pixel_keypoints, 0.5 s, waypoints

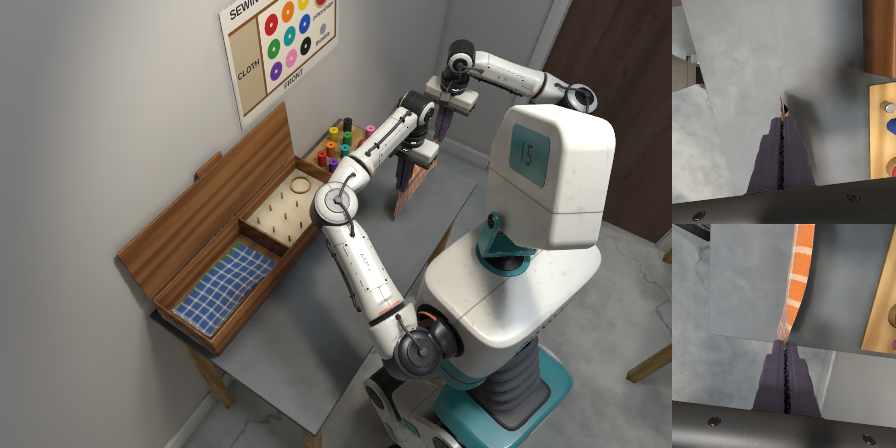R 292 -249 1360, -2 58 81, -83 -46 31, 2. L 172 -101 1254, -1 58 81, -83 -46 32, 2. Base. Camera 1107, 1 -58 -81

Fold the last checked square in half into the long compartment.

R614297468608352470598346472 L574374464560420469570428468 B500500500
